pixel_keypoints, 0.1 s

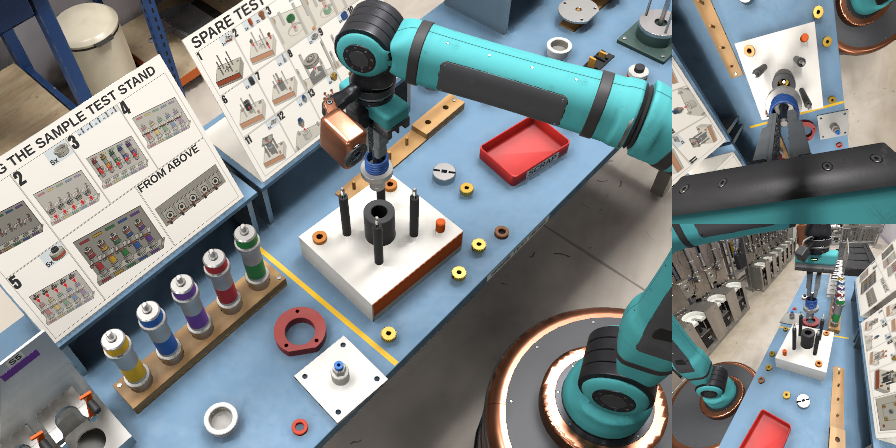R 65 -127 1221, 8 59 80, 65 58 -49, 11. Camera 1216, -7 -59 -80

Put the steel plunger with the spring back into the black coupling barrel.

R536316511535389508543398513
